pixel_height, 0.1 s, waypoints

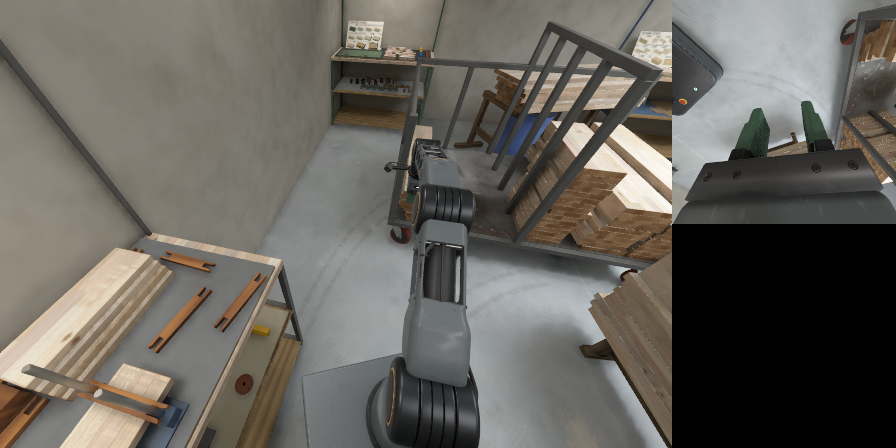R 271 566 699, 3 99 15, 24 -15 96, 42. Base. Head -12 46. Camera 727, 0 72 70, 100 0 0

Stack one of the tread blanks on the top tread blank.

R411194160500500500500 B532503599
